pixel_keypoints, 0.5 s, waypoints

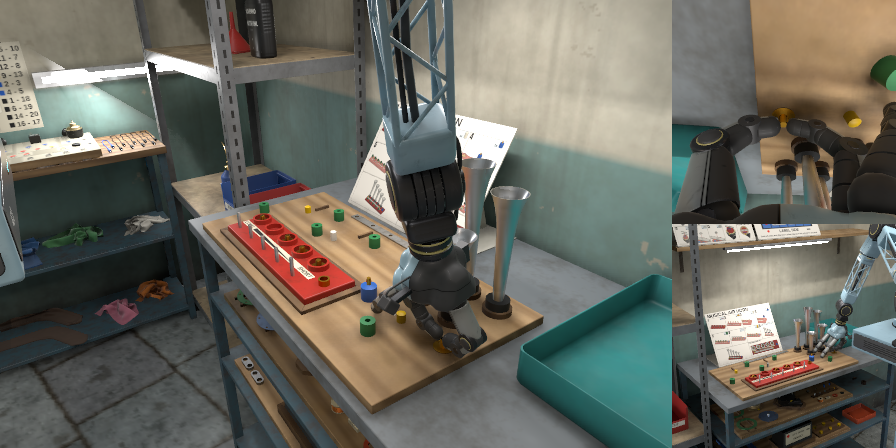R 167 180 764, 21 83 52, -56 -33 76, 6, tips 0 -17 158, 30 124 157, 0 13 160, -30 124 157. Base. Camera 523, -4 -91 -42

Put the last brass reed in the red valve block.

R598582501610675504600665498t500503497i500493505m500494497r500493506 B500500500
